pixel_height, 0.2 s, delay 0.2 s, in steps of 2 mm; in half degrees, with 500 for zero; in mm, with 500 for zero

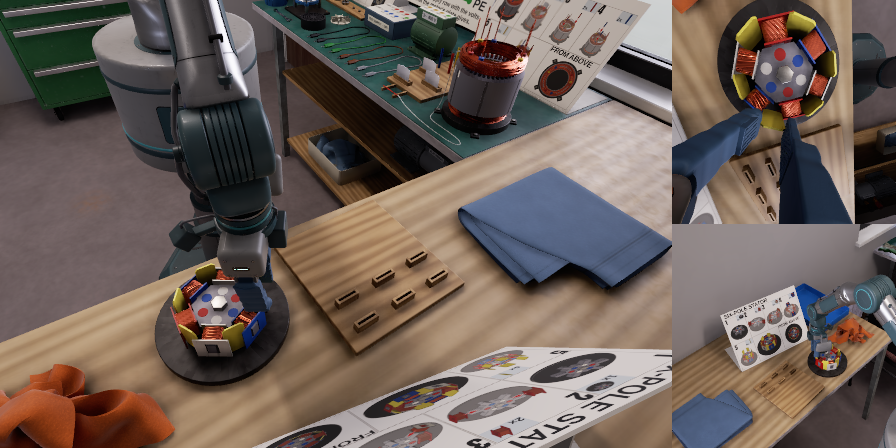R -92 464 346, 1 99 12, -2 -12 99, 29. Camera 1358, 2 71 70, 100 -3 0

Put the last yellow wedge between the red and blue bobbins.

R261286437500500500494
